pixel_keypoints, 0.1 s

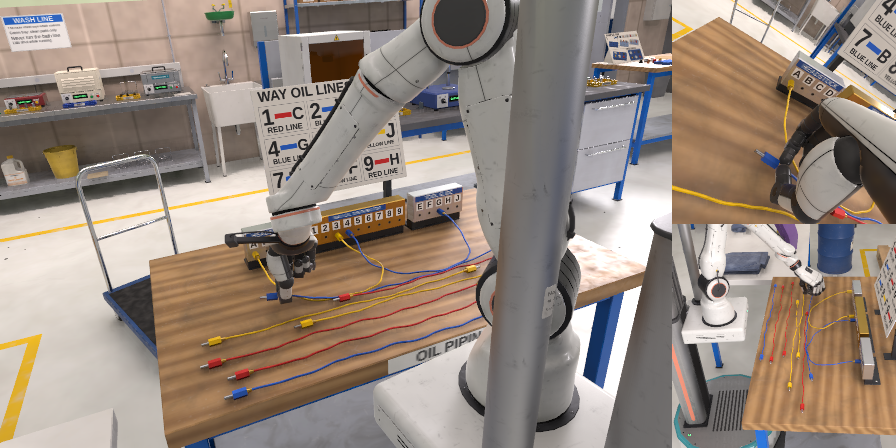R -115 160 1029, 2 92 40, -19 -39 90, 0, tips 25 56 155, 27 76 156, 9 62 96, -14 57 85, -30 57 77. Base. Camera 590, -6 -91 -41

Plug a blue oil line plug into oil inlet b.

R444532498448609498447601498t501504498i501497498m500500496r499501497l500501497 B500500500
